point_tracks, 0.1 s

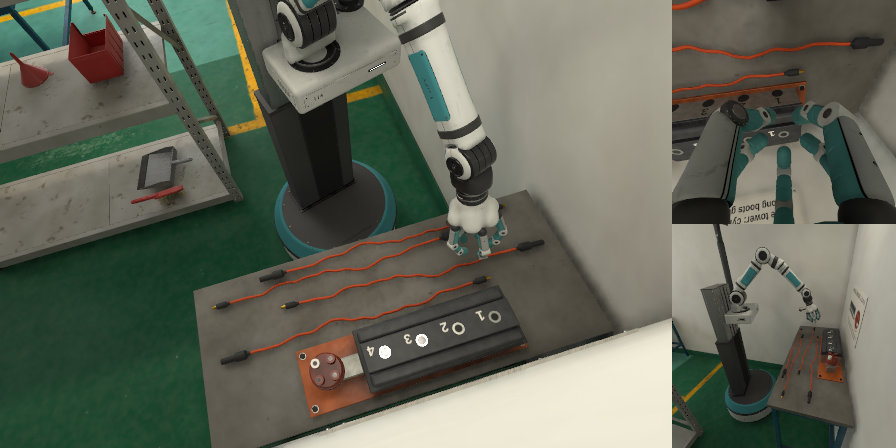R 315 44 858, 29 66 69, 66 38 -64, 40, tips 0 -28 147, 27 -9 147, 16 23 146, -16 23 146, -27 -9 147. Base. Camera 1828, -9 -44 -89
0: (471.8, 205.4, 0.776)
1: (462.2, 236.8, 0.878)
2: (485.9, 247.8, 0.839)
3: (0.000, -0.028, 0.147)
4: (0.027, -0.009, 0.147)
5: (0.016, 0.023, 0.146)
6: (-0.016, 0.023, 0.146)
7: (-0.027, -0.009, 0.147)
base: (0.000, 0.000, 0.000)

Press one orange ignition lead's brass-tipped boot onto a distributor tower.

0: (469.2, 210.9, 0.798)
1: (460.0, 240.9, 0.900)
2: (483.2, 251.9, 0.861)
5: (0.017, 0.023, 0.147)
6: (-0.017, 0.023, 0.147)
